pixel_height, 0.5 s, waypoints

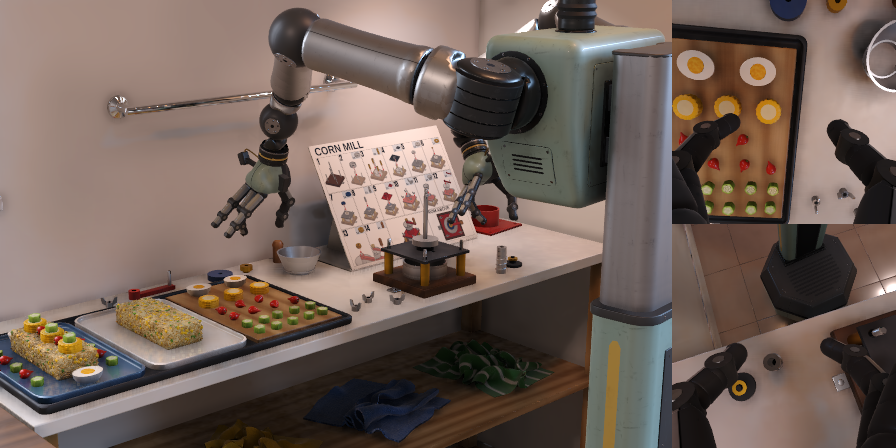R 352 613 2358, 26 79 -56, -90 -1 -44, 61, tips 0 -41 145, 23 101 131, 0 38 147, -23 103 129. L -154 593 2212, -17 96 21, 76 -1 65, 73, tips 0 46 145, 23 -102 129, 0 -45 146, -23 -103 129. Base. Camera 748, 0 26 97, 100 0 0

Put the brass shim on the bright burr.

R513227086503563502501t500500500i500503497m500500500r500501500 L261223155500500500501i500500500m500500500r500500500
